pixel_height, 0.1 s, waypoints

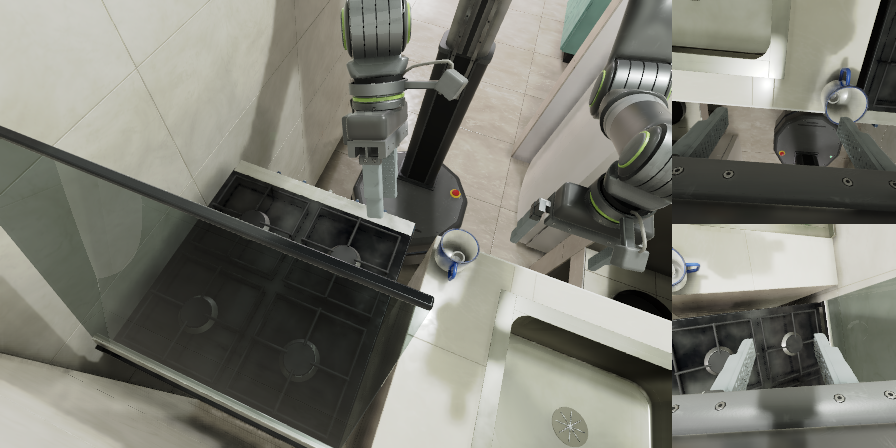R 79 409 274, 13 82 -56, -41 -47 -78, 59. L 362 495 245, 0 100 0, -92 0 38, 110. Camera 748, 3 87 49, 100 -4 0

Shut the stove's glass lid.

R354186375492503509504 L555247253500500500500
